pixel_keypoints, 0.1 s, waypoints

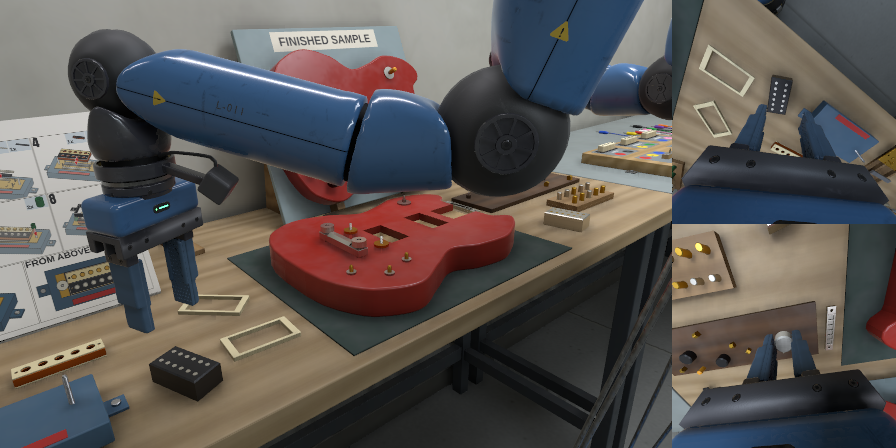R 352 -120 1020, 4 94 35, -81 23 -53, 24. L -176 82 486, 5 94 35, -50 32 -80, 48. Base. Camera 340, -5 -94 -35

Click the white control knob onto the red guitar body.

R658319454659407454649411458 L306450500 B500500500
